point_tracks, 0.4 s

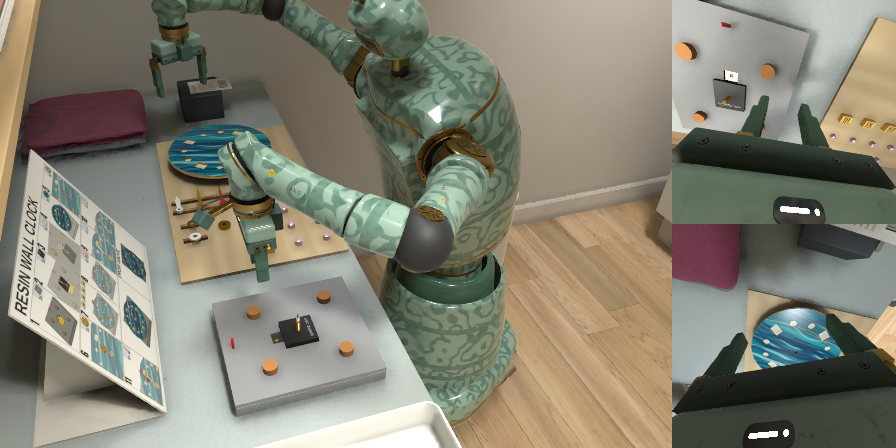R -379 -342 1546, -1 80 60, 72 -40 56, 110. L -132 71 1081, 2 80 60, -31 -57 76, 42. Base. Camera 820, 1 -80 -60
0: (174.4, 36.8, 1.474)
1: (158.0, 92.1, 1.509)
2: (203.4, 77.3, 1.582)
10: (251.9, 207.8, 1.009)
11: (254.7, 253.6, 1.104)
12: (262.4, 275.7, 1.057)
base: (0.000, 0.000, 0.000)

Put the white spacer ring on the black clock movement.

0: (174.4, 36.8, 1.475)
1: (158.0, 92.0, 1.510)
2: (203.4, 77.3, 1.582)
10: (221.0, 182.4, 1.068)
11: (225.9, 227.8, 1.164)
12: (232.0, 247.8, 1.117)
